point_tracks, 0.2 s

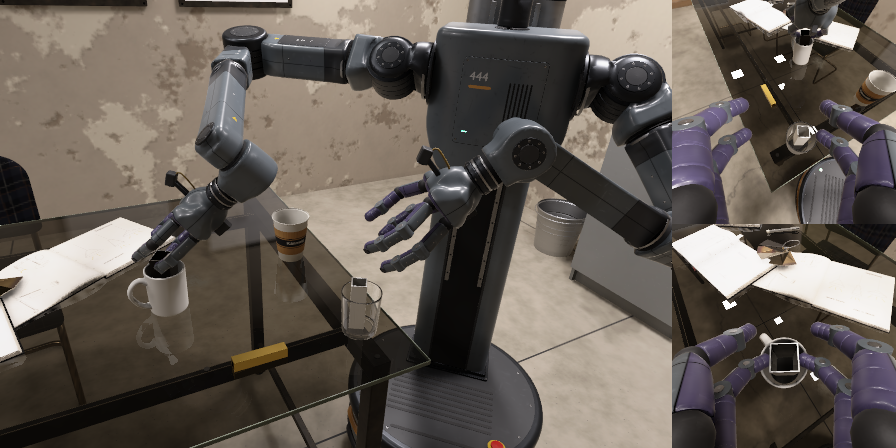R -351 52 944, -75 56 34, 6 -46 89, 68, tips 22 -44 176, 22 43 176, -22 27 174, -22 -27 174. L 76 24 812, -79 52 32, 6 -46 89, 90, tips 22 54 176, 22 -55 176, -22 -54 176, -22 55 176. Camera 1381, 4 -89 -46
0: (196.4, 214.7, 0.903)
1: (147.7, 261.2, 0.905)
2: (165.1, 238.6, 0.983)
3: (0.022, -0.044, 0.176)
4: (0.022, 0.043, 0.176)
5: (-0.022, 0.027, 0.174)
6: (-0.022, -0.027, 0.174)
10: (440.9, 199.0, 0.773)
11: (379.2, 222.2, 0.860)
12: (380.9, 253.8, 0.763)
13: (0.022, 0.054, 0.176)
14: (0.022, -0.055, 0.176)
15: (-0.022, -0.054, 0.176)
16: (-0.022, 0.055, 0.176)

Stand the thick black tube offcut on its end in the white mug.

0: (197.4, 219.6, 0.907)
1: (148.9, 266.0, 0.909)
2: (166.2, 243.1, 0.987)
4: (0.022, 0.044, 0.176)
5: (-0.022, 0.014, 0.170)
6: (-0.022, -0.014, 0.170)
10: (441.2, 198.9, 0.773)
11: (379.4, 222.1, 0.861)
12: (381.1, 253.7, 0.763)
15: (-0.022, -0.055, 0.176)
